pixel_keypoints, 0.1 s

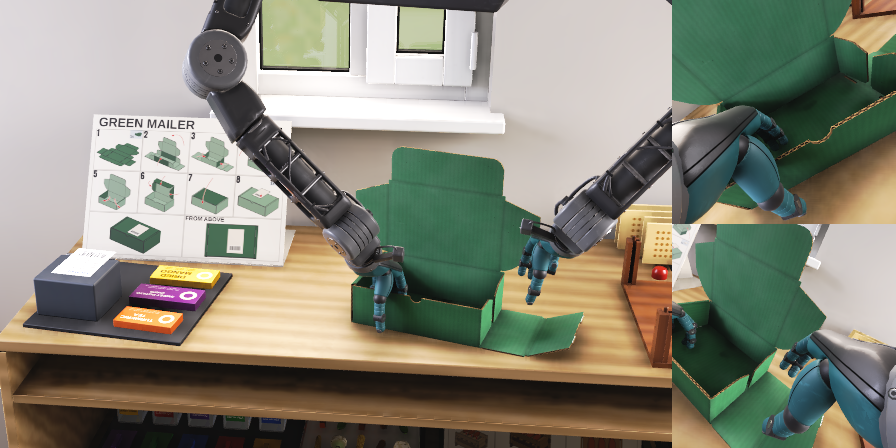R 330 101 1721, -22 83 51, 9 -50 86, 66, tips 15 7 125, 24 89 126, 6 85 125, -10 40 66. L 97 164 1819, 9 95 31, -39 32 -86, 73, tips 14 -2 124, 24 -91 126, 6 -90 125, -10 -40 66. Base. Camera 867, 1 -92 -38

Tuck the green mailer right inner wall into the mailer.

R725510494708615501699581490t500511500i500490499m500488500r500500500 L547549506542658501561628505t500500500i500500500m501487503r500500500 B500500500
